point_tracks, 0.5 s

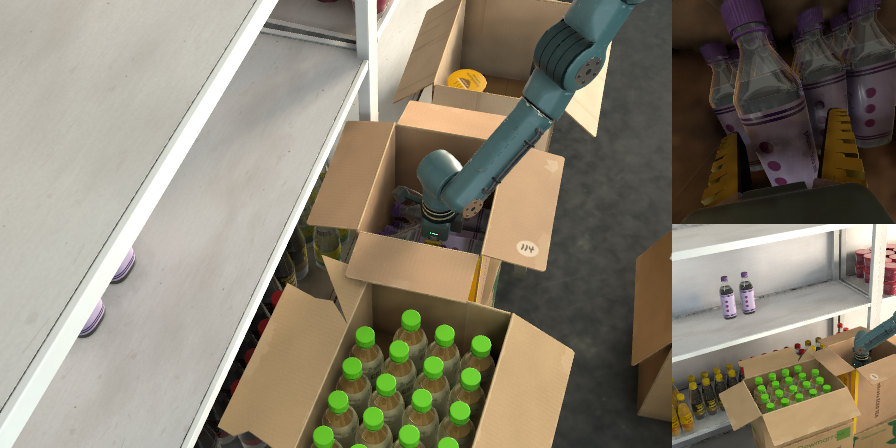R 199 56 1687, 5 62 78, 29 -76 58, 92. Base. Camera 2057, -5 -62 -79
0: (437.8, 213.2, 1.593)
1: (429.0, 273.5, 1.655)
2: (441.3, 229.5, 1.720)
base: (0.000, 0.000, 0.000)

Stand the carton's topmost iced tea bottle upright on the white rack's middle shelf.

0: (438.1, 213.3, 1.594)
1: (431.3, 265.7, 1.667)
2: (439.6, 237.2, 1.710)
